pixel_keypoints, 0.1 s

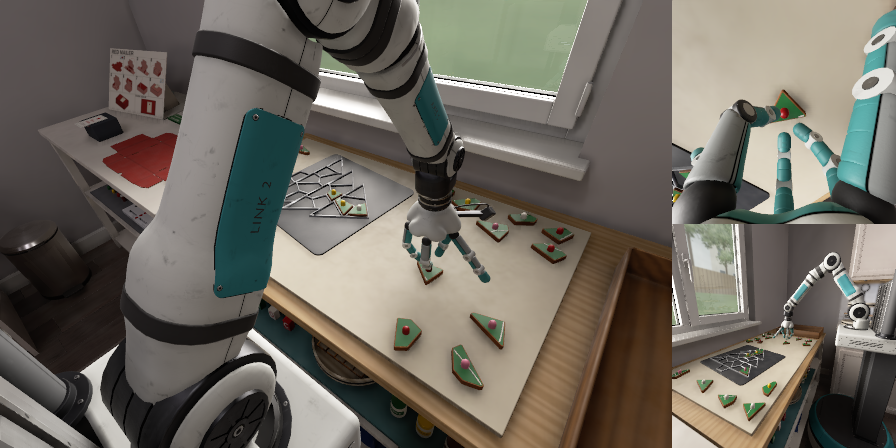R 205 69 748, 14 74 66, -87 41 -27, 25, tips 0 -21 147, 113 -36 129, 12 16 146, -12 17 147, -108 -35 133. Base. Camera 613, -7 -77 -63

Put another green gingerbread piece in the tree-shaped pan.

R594492515598547512585558515t500503499i499500500m498498499r501497499l496499497 B500500500
